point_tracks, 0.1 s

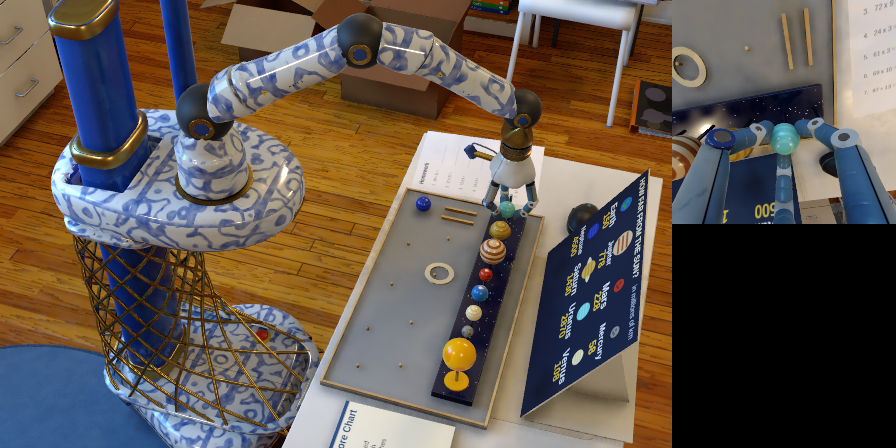R 347 -31 1868, 2 72 70, 87 -36 35, 28, tips 0 -21 147, 20 11 147, -19 11 146. Camera 1378, -3 -72 -69
0: (512.4, 162.7, 1.785)
1: (496.1, 211.9, 1.860)
2: (515.1, 203.5, 1.877)
3: (0.000, -0.021, 0.147)
4: (0.020, 0.011, 0.147)
5: (-0.019, 0.011, 0.146)

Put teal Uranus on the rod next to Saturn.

0: (512.5, 165.1, 1.788)
1: (499.2, 212.7, 1.866)
2: (512.3, 207.0, 1.878)
3: (0.000, -0.009, 0.142)
4: (0.006, 0.001, 0.140)
5: (-0.007, 0.004, 0.141)
